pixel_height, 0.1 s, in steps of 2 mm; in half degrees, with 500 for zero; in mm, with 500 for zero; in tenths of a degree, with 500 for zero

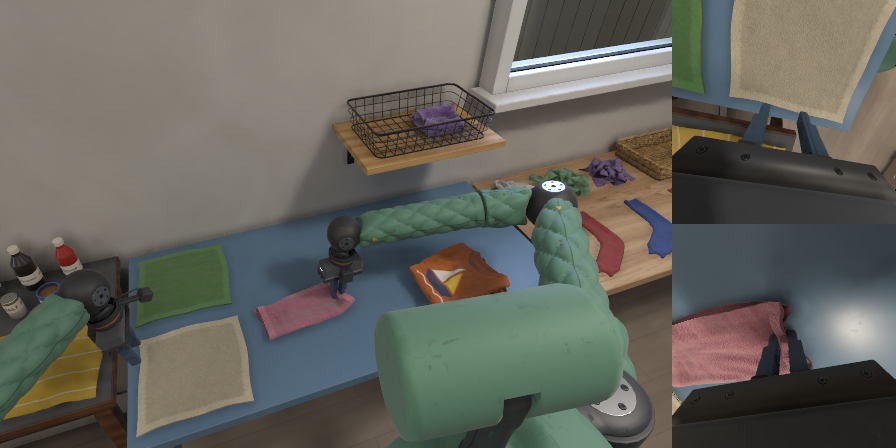R -7 918 813, -9 99 -5, 90 11 43, 13. L -456 830 569, 13 99 5, 34 0 -94, 39. Base. Camera 1714, -1 64 77, 100 1 0

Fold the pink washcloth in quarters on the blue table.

R336293396500500500494 B500500500
